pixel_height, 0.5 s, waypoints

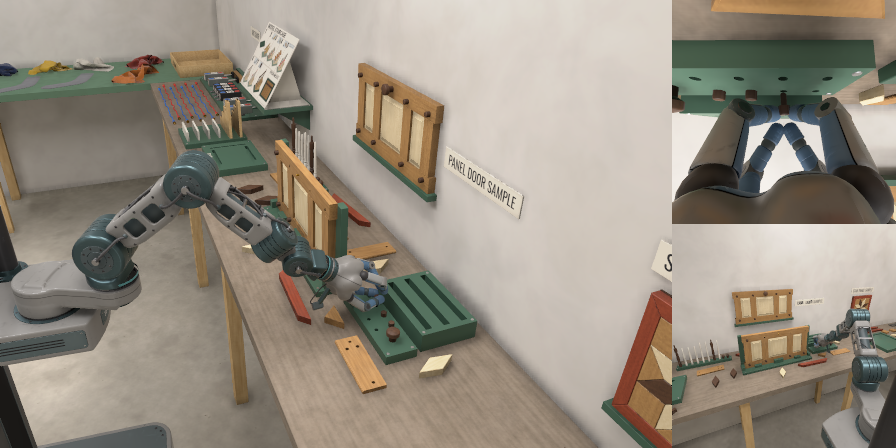R 121 820 1133, 77 57 30, 12 -58 81, 11, tips 0 -19 157, 20 0 157, 0 12 153, -13 0 153. Base. Camera 888, 1 49 87, 100 -2 0

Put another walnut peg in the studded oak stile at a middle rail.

R362272114521520524489t500506497i491500496m500500500r500500500 B500500500
